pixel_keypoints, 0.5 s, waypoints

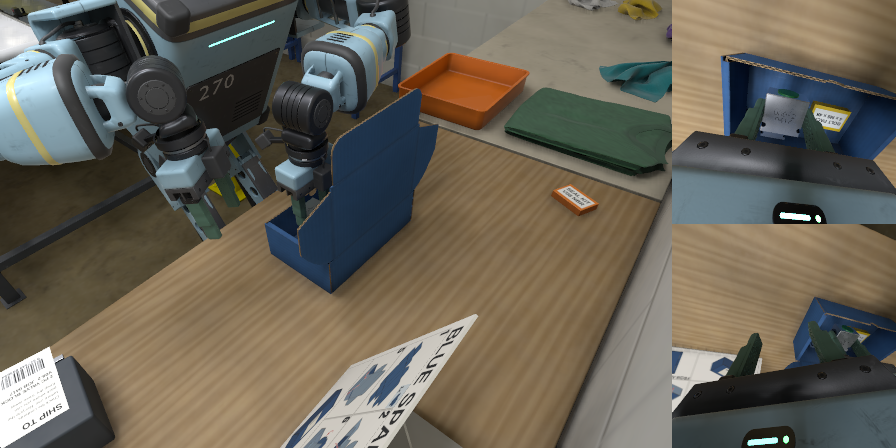R -177 -14 666, 23 75 62, 20 -66 72, 66. L -41 -22 784, 4 73 68, 66 -53 53, 51. Base. Camera 595, -4 -74 -68

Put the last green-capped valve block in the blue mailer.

R352387500375513500397460500 L474439553492496550464531544 B500500500
